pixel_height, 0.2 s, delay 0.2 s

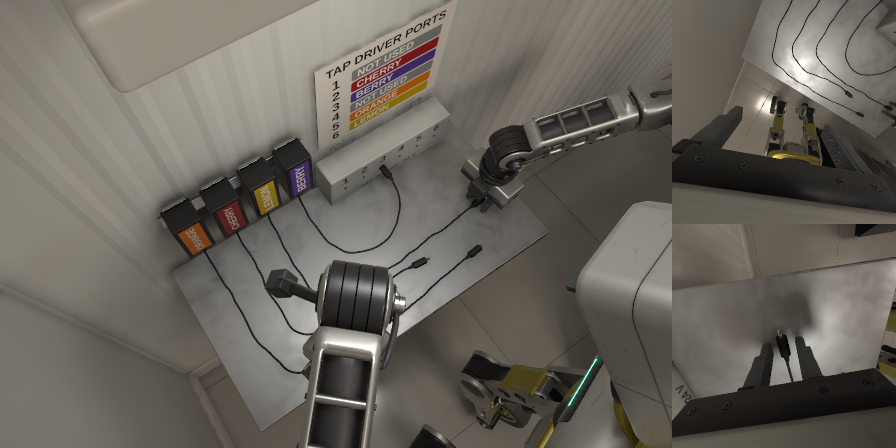R 303 953 469, 0 100 0, 63 0 -77, 32. L 18 642 117, 0 100 0, 63 0 78, 110. Base. Camera 967, 0 92 40, 100 0 0

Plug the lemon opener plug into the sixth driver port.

R478199015500500500468
